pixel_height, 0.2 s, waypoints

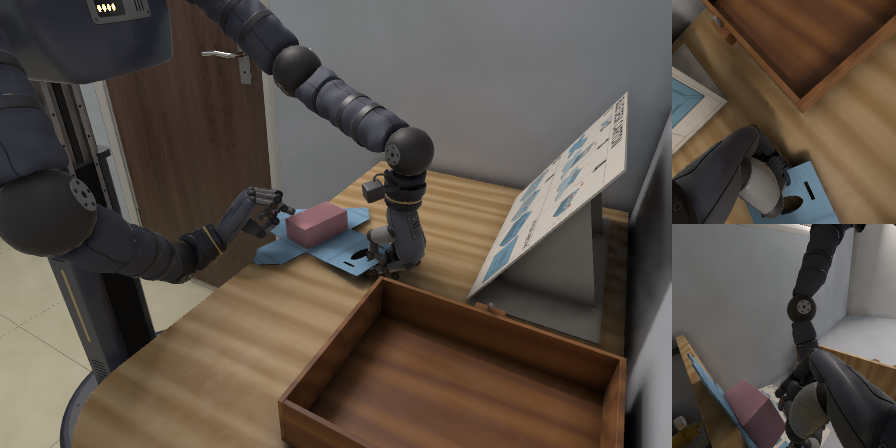R -91 412 747, 93 24 26, 12 -90 41, 0, tips 21 44 80, 17 48 124, 6 43 74, -10 40 66, -22 39 60. L 62 464 632, -53 79 30, -62 -61 49, 0, tips 22 -44 80, 18 -47 124, 6 -43 74, -10 -40 66, -22 -39 60. Base. Camera 478, 0 51 86, 100 0 0

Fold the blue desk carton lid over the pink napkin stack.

R291215057500500500500t500500500i500500500m500500500r500500500l500500500 L372269014t500499500i500499500m500500500r500500500l500500500 B500500500
